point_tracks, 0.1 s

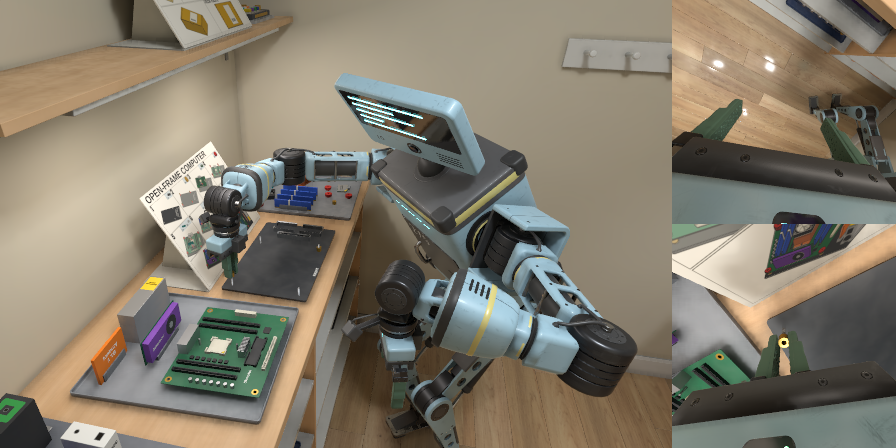R -279 125 1241, -2 87 50, 43 -44 79, 13. L 105 284 878, -1 87 50, -5 -50 87, 110. Base. Camera 786, 2 -87 -50
0: (225.7, 231.4, 1.181)
1: (226.2, 273.4, 1.228)
2: (233.9, 266.9, 1.254)
10: (395.5, 326.1, 0.818)
11: (385.7, 349.1, 0.934)
12: (396.6, 403.2, 0.822)
base: (0.000, 0.000, 0.000)

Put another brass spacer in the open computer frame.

0: (225.3, 232.8, 1.185)
1: (227.5, 273.5, 1.236)
2: (232.1, 269.6, 1.252)
10: (395.4, 326.2, 0.818)
11: (385.6, 349.2, 0.934)
12: (396.5, 403.3, 0.822)
